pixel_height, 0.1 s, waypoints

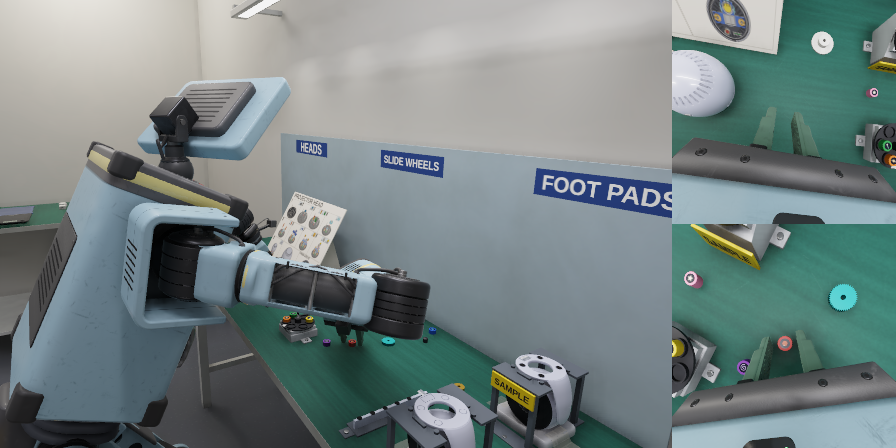R 47 559 1012, 15 89 42, 94 -1 -33, 34. L -195 484 1296, 45 87 21, 43 0 -90, 23. Base. Camera 578, 0 24 97, 100 -1 0

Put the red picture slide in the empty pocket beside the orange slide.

R351338020500502500480 L273271095 B500501500
